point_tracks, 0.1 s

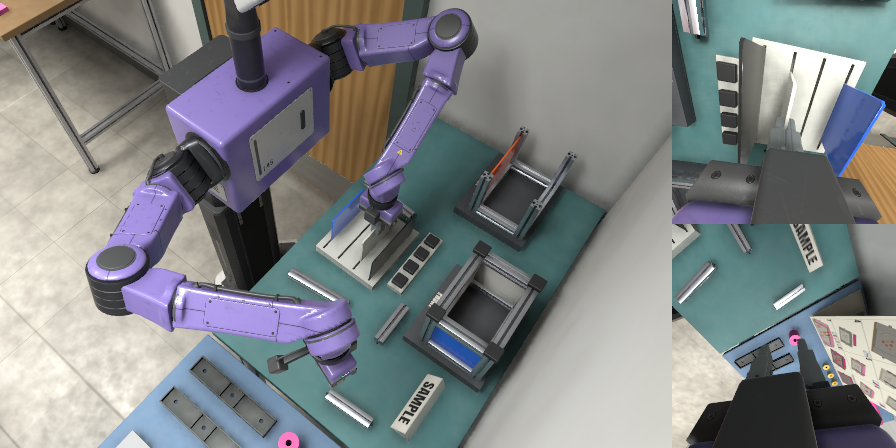R -12 262 948, -1 54 84, 53 71 -45, 38. L 106 9 1331, -1 54 84, -78 -53 34, 3. Base. Camera 1239, 1 -54 -84
0: (328.0, 345.9, 0.847)
1: (320.1, 355.3, 0.961)
2: (337.0, 382.1, 0.935)
10: (380.6, 199.3, 1.230)
11: (373.1, 224.2, 1.335)
12: (380.4, 229.1, 1.327)
base: (0.000, 0.000, 0.000)

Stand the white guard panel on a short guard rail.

0: (328.0, 346.1, 0.847)
1: (320.1, 355.4, 0.961)
2: (337.0, 382.2, 0.935)
10: (380.8, 198.0, 1.225)
11: (373.8, 223.4, 1.330)
12: (380.2, 227.7, 1.323)
